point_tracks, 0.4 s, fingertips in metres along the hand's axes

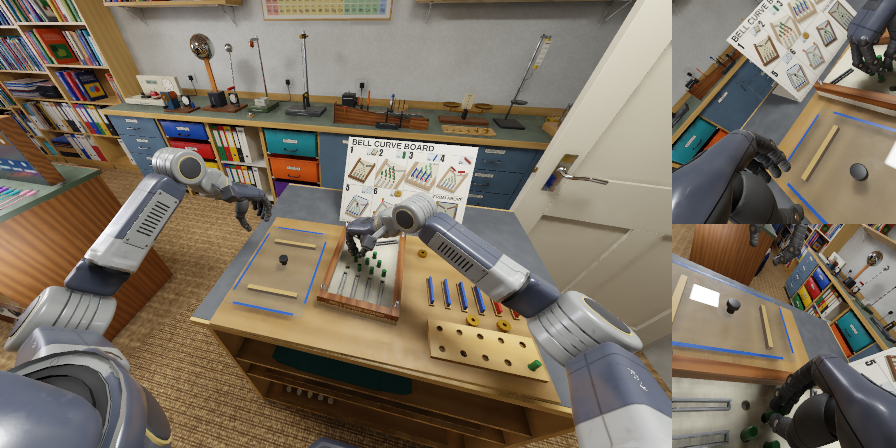R 59 78 656, -4 73 68, -69 -51 51, 2, tips 16 36 124, 24 52 125, 7 55 125, -10 42 56, -22 41 51. L -217 -6 639, 0 76 65, -60 52 -61, 39, tips 15 -20 124, 21 -74 125, 4 -74 125, -12 -74 122, -28 -76 109. Base. Camera 563, 0 -76 -65
0: (360.9, 218.9, 0.574)
1: (358.8, 252.8, 0.650)
2: (352.9, 248.3, 0.662)
3 thumb: (0.016, 0.036, 0.124)
4 index: (0.024, 0.052, 0.125)
5 middle: (0.007, 0.055, 0.125)
6 ring: (-0.010, 0.042, 0.056)
7 little: (-0.022, 0.041, 0.051)
10: (245.1, 182.7, 0.561)
11: (247.0, 226.4, 0.621)
12: (264.5, 215.4, 0.657)
13 thumb: (0.015, -0.020, 0.124)
14 index: (0.021, -0.074, 0.125)
15 middle: (0.004, -0.074, 0.125)
16 ring: (-0.012, -0.074, 0.122)
17 little: (-0.028, -0.076, 0.109)
base: (0.000, 0.000, 0.000)

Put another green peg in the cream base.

0: (361.3, 219.8, 0.575)
1: (358.8, 253.3, 0.652)
2: (353.6, 249.2, 0.662)
3 thumb: (0.017, 0.046, 0.121)
4 index: (0.023, 0.047, 0.124)
5 middle: (0.006, 0.049, 0.122)
7 little: (-0.021, 0.041, 0.052)
10: (245.1, 182.8, 0.561)
11: (247.0, 226.5, 0.621)
12: (264.5, 215.4, 0.657)
13 thumb: (0.015, -0.019, 0.124)
17 little: (-0.028, -0.077, 0.109)
